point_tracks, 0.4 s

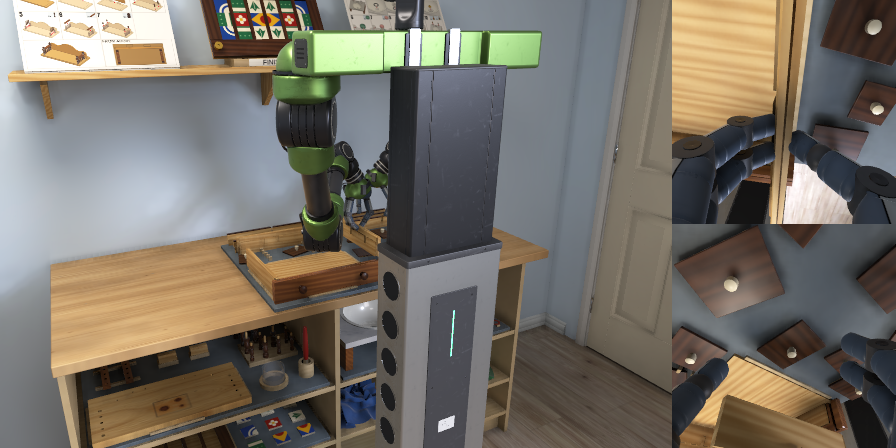R 133 -47 1951, -10 99 -2, 95 9 -29, 84, tips 0 -51 145, 12 50 147, -12 50 147. L 72 4 1760, 0 99 13, 90 -6 43, 5, tips 0 11 144, 12 -12 146, -12 -12 146. Base. Camera 723, -1 -95 -32
0: (375.5, 176.8, 1.953)
1: (358.1, 208.8, 1.966)
2: (386.2, 211.2, 1.936)
3: (0.000, -0.051, 0.145)
4: (0.012, 0.050, 0.147)
5: (-0.012, 0.050, 0.147)
10: (357.3, 187.1, 1.744)
11: (360.6, 224.0, 1.765)
12: (353.7, 224.4, 1.754)
13: (0.000, 0.011, 0.144)
14: (0.012, -0.012, 0.146)
15: (-0.012, -0.012, 0.146)
base: (0.000, 0.000, 0.000)

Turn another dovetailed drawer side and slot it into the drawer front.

0: (374.6, 176.6, 1.951)
1: (357.3, 208.7, 1.964)
2: (385.5, 211.1, 1.933)
3: (0.000, -0.052, 0.146)
10: (356.1, 187.5, 1.745)
11: (358.7, 224.4, 1.765)
12: (353.3, 224.8, 1.756)
13: (0.000, -0.016, 0.130)
14: (0.012, 0.016, 0.130)
15: (-0.012, 0.016, 0.130)
